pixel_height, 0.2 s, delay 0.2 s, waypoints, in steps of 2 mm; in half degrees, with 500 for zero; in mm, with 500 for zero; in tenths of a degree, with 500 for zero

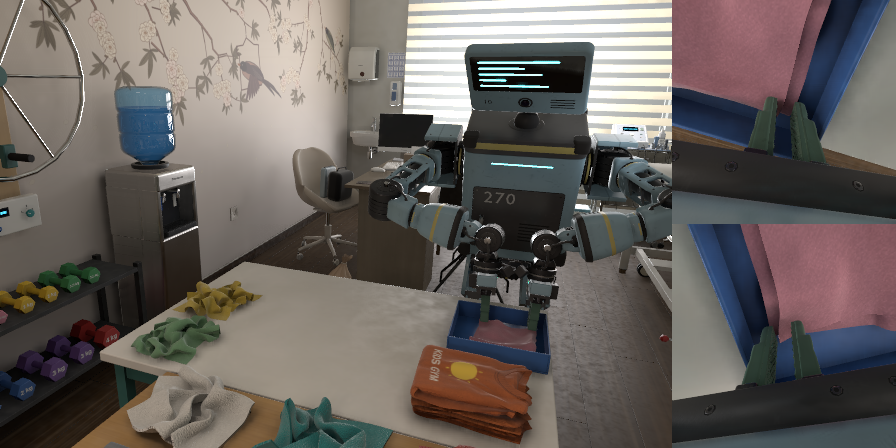R 401 587 1157, 0 99 -13, -32 -12 -94, 16. L 512 589 1118, -7 99 -11, 31 12 94, 16. Base. Camera 1420, 0 28 96, 100 -2 0

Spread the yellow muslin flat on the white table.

R484304431501500500500 L531312430501500500500 B500499500
